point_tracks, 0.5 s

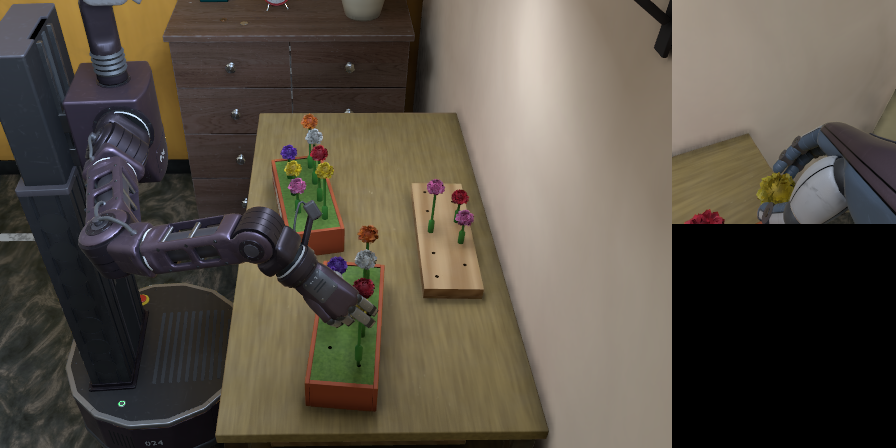R 36 125 1010, 42 39 82, 63 52 -58, 29, tips 13 19 105, 20 60 105, 5 62 105, -8 35 51, -18 33 47. Base. Camera 965, 0 -76 -65
0: (324.3, 279.7, 0.912)
1: (348.3, 295.8, 1.024)
2: (369.2, 314.7, 0.996)
3: (0.013, 0.019, 0.105)
4: (0.020, 0.060, 0.105)
5: (0.005, 0.062, 0.105)
6: (-0.008, 0.035, 0.051)
7: (-0.018, 0.033, 0.047)
base: (0.000, 0.000, 0.000)

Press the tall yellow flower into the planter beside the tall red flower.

0: (325.6, 282.1, 0.918)
1: (352.4, 300.7, 1.026)
2: (366.9, 313.8, 1.007)
3: (0.013, 0.023, 0.104)
4: (0.020, 0.058, 0.104)
5: (0.005, 0.060, 0.104)
